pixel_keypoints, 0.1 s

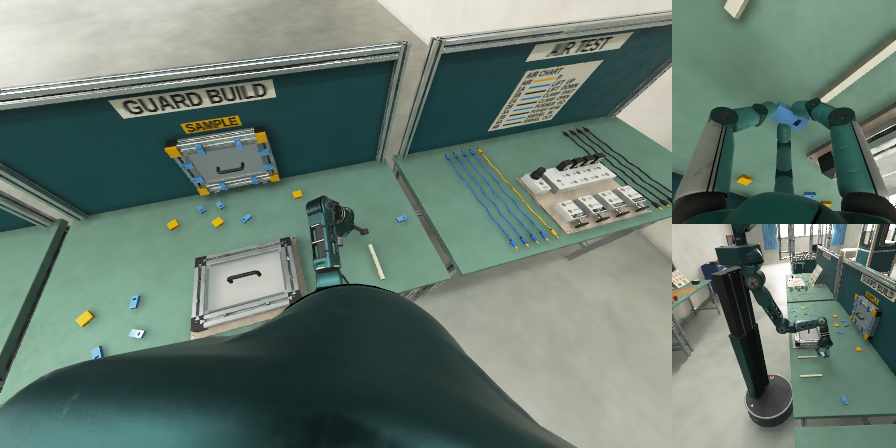R 16 49 861, 0 52 85, -88 41 -25, 22, tips 0 -19 151, 17 10 152, -16 10 152. Base. Camera 842, 0 -53 -85

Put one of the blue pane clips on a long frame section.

R489507456493528461487535461t500507497i488493494m512493494 B500500500
